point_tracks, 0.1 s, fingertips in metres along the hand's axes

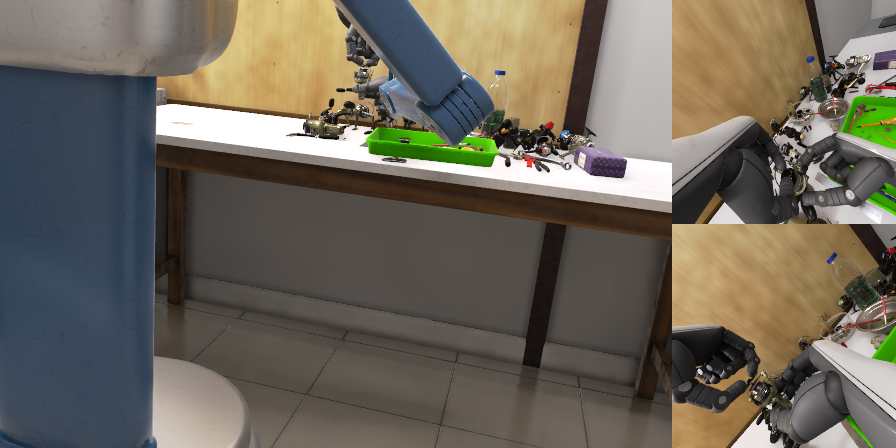R 82 -386 1904, -69 -15 71, 72 -4 69, 23, tips 20 43 176, 33 87 178, 9 88 177, -15 61 79, -31 59 72. L 79 -451 1905, -7 99 14, -69 6 -72, 5, tips 25 -46 155, 25 -82 157, 9 -62 96, -14 -59 85, -30 -57 77. Camera 1040, 8 -96 -28
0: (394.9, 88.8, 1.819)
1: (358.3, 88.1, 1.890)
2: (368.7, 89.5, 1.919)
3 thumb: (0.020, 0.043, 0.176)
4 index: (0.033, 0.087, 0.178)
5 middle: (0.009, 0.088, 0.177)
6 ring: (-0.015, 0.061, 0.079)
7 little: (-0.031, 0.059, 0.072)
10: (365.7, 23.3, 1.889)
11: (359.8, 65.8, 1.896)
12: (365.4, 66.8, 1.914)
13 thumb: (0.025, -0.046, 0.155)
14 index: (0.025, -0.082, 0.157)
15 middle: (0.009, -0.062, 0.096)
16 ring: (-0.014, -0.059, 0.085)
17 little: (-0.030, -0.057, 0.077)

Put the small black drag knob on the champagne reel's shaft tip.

0: (394.8, 88.7, 1.819)
1: (360.1, 88.2, 1.895)
2: (366.8, 89.1, 1.914)
3 thumb: (0.026, 0.077, 0.165)
4 index: (0.030, 0.066, 0.170)
5 middle: (0.008, 0.071, 0.169)
7 little: (-0.030, 0.059, 0.072)
10: (365.3, 23.3, 1.889)
11: (360.0, 65.8, 1.898)
12: (364.6, 66.6, 1.912)
13 thumb: (0.025, -0.049, 0.154)
14 index: (0.025, -0.079, 0.156)
15 middle: (0.009, -0.063, 0.095)
